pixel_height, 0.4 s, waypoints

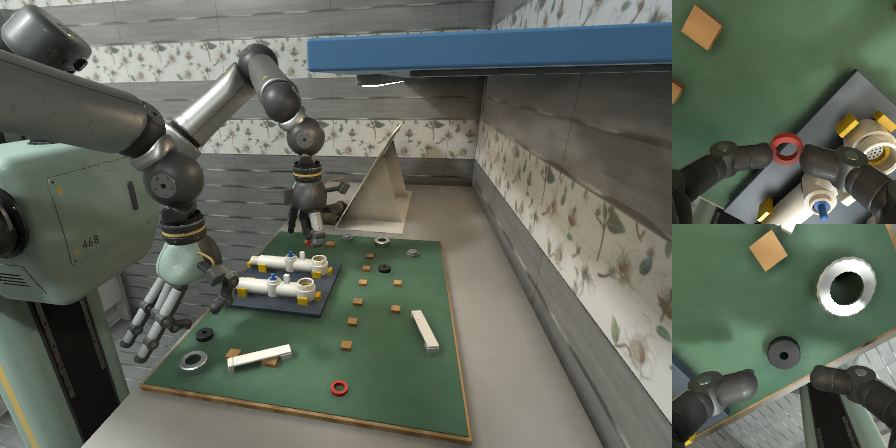R -223 353 479, 0 100 0, -66 0 -75, 33, tips 0 -26 129, 23 101 131, 0 25 131, -23 102 129. L -62 336 733, 0 100 1, 37 1 -93, 16, tips 0 19 129, 23 -87 141, 0 -15 130, -23 -90 139. Base. Camera 397, -1 37 93, 100 2 0

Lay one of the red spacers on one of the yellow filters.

R201319043500499500499t500500500i500501499m500500500r500500500 L318251069500536500485t500497498i500503501m500504498r500504502 B500500500
